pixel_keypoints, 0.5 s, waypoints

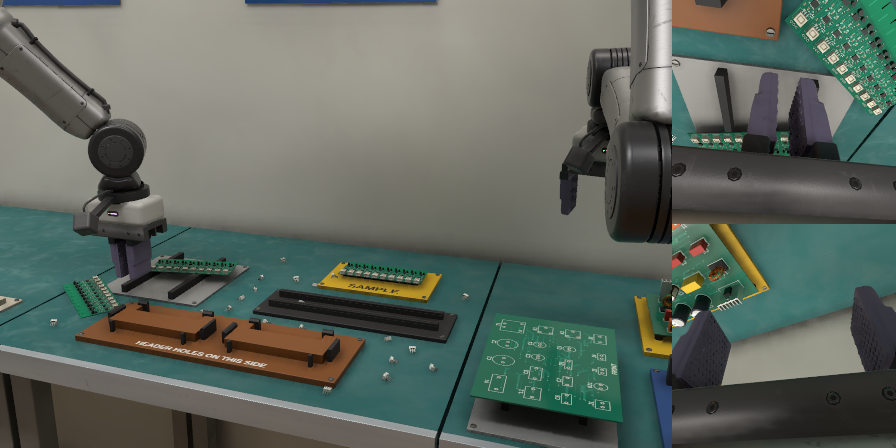R 364 -22 899, 7 92 38, -83 -16 53, 94. L -292 61 973, 3 96 28, -92 -8 38, 13. Base. Camera 1186, 0 -96 -28

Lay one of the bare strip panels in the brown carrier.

R778343500816484500727465500 L261451503260572495283566522
